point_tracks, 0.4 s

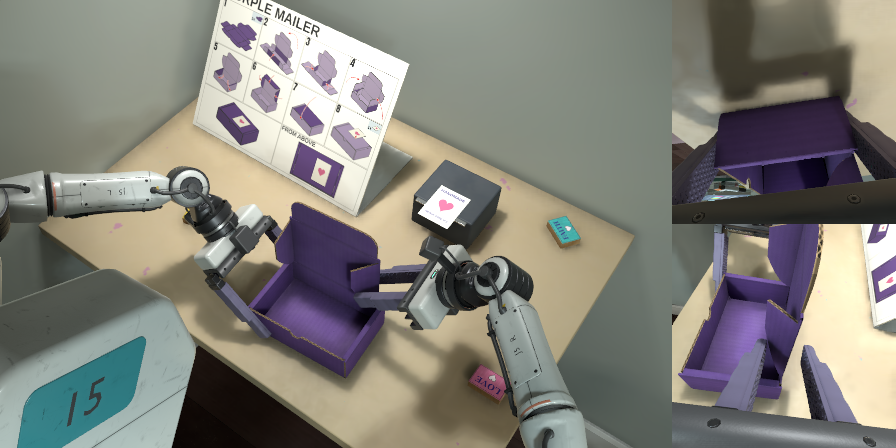R 57 102 1183, -64 9 77, 54 -66 52, 40. L -86 132 1261, 57 74 35, 54 -66 52, 120. Base. Camera 1087, -1 -62 -78
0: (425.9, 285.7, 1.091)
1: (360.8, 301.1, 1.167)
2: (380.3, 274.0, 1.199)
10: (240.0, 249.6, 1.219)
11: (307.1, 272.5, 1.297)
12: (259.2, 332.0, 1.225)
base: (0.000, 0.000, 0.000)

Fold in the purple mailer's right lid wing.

0: (429.4, 289.2, 1.087)
1: (364.0, 304.0, 1.164)
2: (383.6, 276.9, 1.195)
10: (240.3, 249.6, 1.219)
11: (306.7, 273.5, 1.296)
12: (260.2, 330.9, 1.226)
